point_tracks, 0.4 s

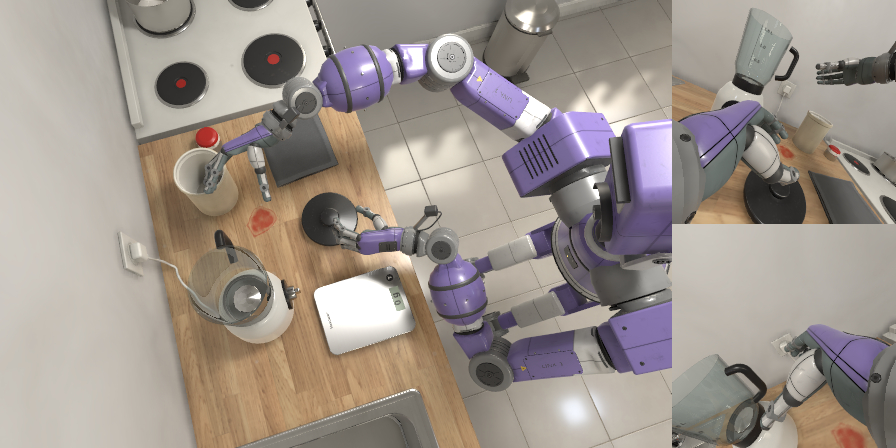R -194 -64 887, -13 97 19, -99 -14 5, 96, tips 15 -12 123, 21 106 124, 4 106 125, -13 107 122. L 31 -17 1040, -59 -53 61, 80 -49 35, 49, tips 15 -15 125, 21 -79 125, 4 -79 125, -12 -80 122. Camera 2043, 0 -30 -95
0: (242.1, 129.3, 0.863)
1: (265.5, 194.8, 0.883)
2: (208.2, 186.8, 0.890)
3: (0.015, -0.012, 0.123)
4: (0.021, 0.106, 0.124)
5: (0.004, 0.106, 0.125)
6: (-0.013, 0.107, 0.122)
10: (382.0, 244.8, 0.967)
11: (359.9, 208.7, 1.052)
12: (336.4, 223.0, 1.028)
13: (0.015, -0.015, 0.125)
14: (0.021, -0.079, 0.125)
15: (0.004, -0.079, 0.125)
16: (-0.012, -0.080, 0.122)

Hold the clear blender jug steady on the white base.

0: (236.7, 137.5, 0.867)
1: (259.7, 202.6, 0.887)
2: (202.5, 194.4, 0.892)
10: (370.8, 237.9, 1.017)
11: (350.4, 203.8, 1.102)
12: (327.8, 217.4, 1.078)
14: (0.021, -0.079, 0.126)
15: (0.004, -0.078, 0.125)
